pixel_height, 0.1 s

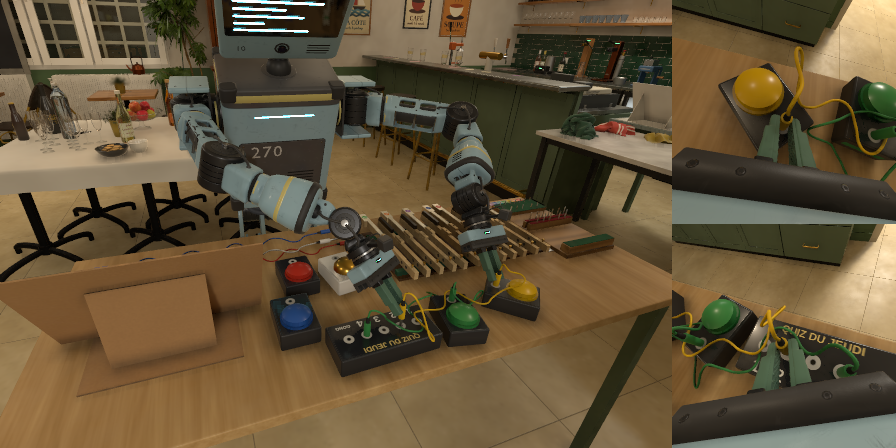R 143 511 602, 55 71 -44, -62 0 -78, 13. L 410 534 754, 24 71 -66, -94 0 -34, 13. Base. Camera 602, 1 47 89, 100 -2 0

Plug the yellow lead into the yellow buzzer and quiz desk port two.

R397308085500500501487 L495274070500500499487 B500500500
